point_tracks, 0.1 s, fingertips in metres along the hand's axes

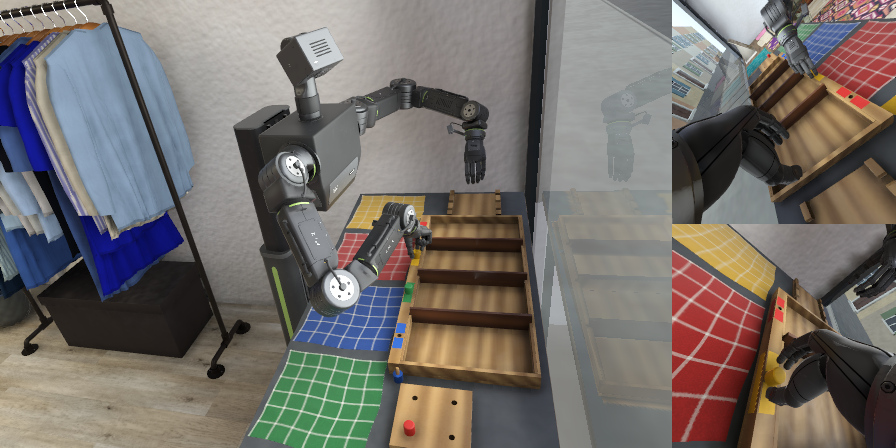R 236 80 1382, 16 86 49, 57 -48 66, 33, tips 13 16 105, 20 62 105, 6 62 105, -8 34 56, -18 33 50. L 428 -150 1494, 15 86 49, 26 -52 82, 39, tips 12 -14 104, 18 -65 105, 3 -65 105, -10 -66 102, -23 -67 92. Base. Camera 844, -15 -86 -49
0: (411.9, 214.9, 1.323)
1: (410.8, 254.9, 1.365)
2: (419.1, 245.5, 1.400)
3 thumb: (0.013, 0.016, 0.105)
4 index: (0.020, 0.062, 0.105)
5 middle: (0.006, 0.062, 0.105)
6 ring: (-0.008, 0.034, 0.056)
7 little: (-0.018, 0.033, 0.050)
10: (468.9, 140.5, 1.435)
11: (469.6, 172.1, 1.518)
12: (469.1, 180.1, 1.470)
13 thumb: (0.012, -0.014, 0.104)
14 index: (0.018, -0.065, 0.105)
15 middle: (0.003, -0.065, 0.105)
16 ring: (-0.010, -0.066, 0.102)
17 little: (-0.023, -0.067, 0.092)
base: (0.000, 0.000, 0.000)

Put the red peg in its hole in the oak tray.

0: (411.3, 207.7, 1.310)
1: (410.1, 248.4, 1.351)
2: (418.5, 239.0, 1.386)
3 thumb: (0.013, 0.017, 0.105)
5 middle: (0.005, 0.062, 0.105)
6 ring: (-0.008, 0.034, 0.055)
10: (468.9, 140.6, 1.435)
11: (469.7, 172.1, 1.518)
12: (469.1, 180.2, 1.470)
14 index: (0.018, -0.066, 0.105)
16 ring: (-0.010, -0.065, 0.102)
17 little: (-0.023, -0.068, 0.092)
